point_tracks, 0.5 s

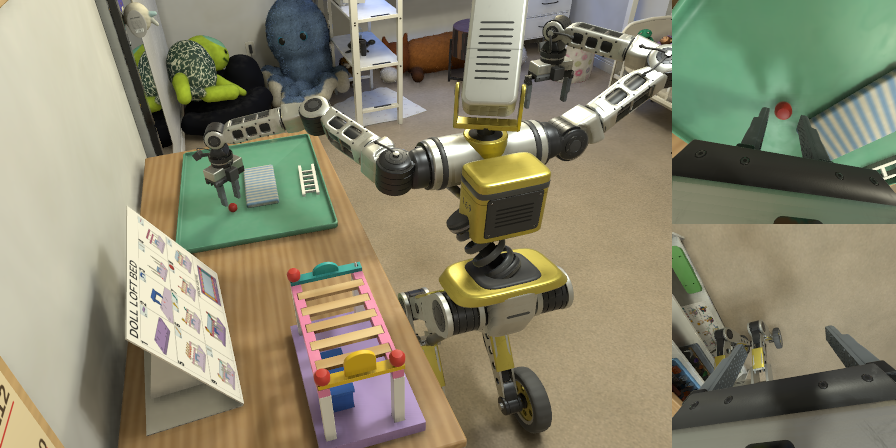R 621 -368 1573, 8 80 60, 97 -20 14, 110. L -316 -78 1590, 8 80 60, 62 -51 59, 40. Base. Camera 913, -8 -80 -60
0: (550.8, 59.6, 1.501)
1: (524.0, 103.0, 1.563)
2: (563.9, 95.7, 1.582)
10: (221.5, 162.5, 1.518)
11: (237.1, 192.2, 1.608)
12: (222.2, 201.9, 1.572)
base: (0.000, 0.000, 0.000)

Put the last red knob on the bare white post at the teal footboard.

0: (550.7, 59.6, 1.501)
1: (523.9, 103.0, 1.563)
2: (563.8, 95.7, 1.582)
10: (223.3, 170.8, 1.533)
11: (238.7, 200.0, 1.623)
12: (223.8, 209.6, 1.587)
